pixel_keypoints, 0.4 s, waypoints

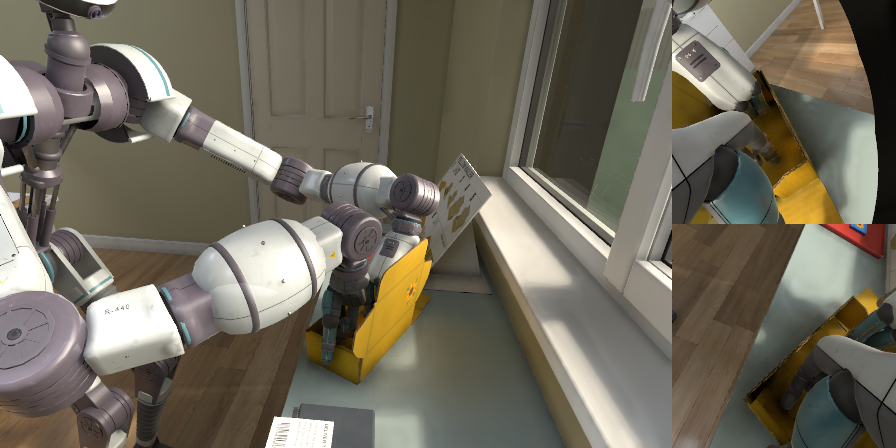R -2 241 759, -16 98 -9, 27 13 95, 30, tips 22 18 152, 23 83 152, 9 55 88. L 109 177 909, 10 85 52, 56 -48 68, 82, tips 22 14 152, 22 -122 155, 8 -55 93. Base. Camera 1346, 1 -92 -39

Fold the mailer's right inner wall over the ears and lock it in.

R510598497493695491502689497t500501500i500503501m500500499 L545565505556605504539642519t500500500i500510502m500500500 B500500500
